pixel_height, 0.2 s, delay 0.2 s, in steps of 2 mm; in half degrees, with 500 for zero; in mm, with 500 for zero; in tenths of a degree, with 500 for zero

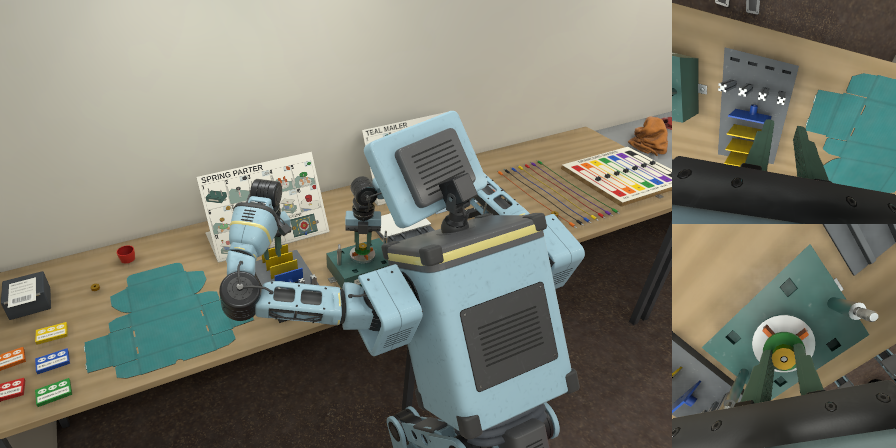R 74 1091 1404, 0 100 0, 100 0 -5, 25. L -199 992 1242, 0 100 -1, -91 -1 -41, 25. Base. Camera 2002, -1 58 81, 100 1 0

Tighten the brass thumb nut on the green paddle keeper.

R362244455500501500513 L271252505
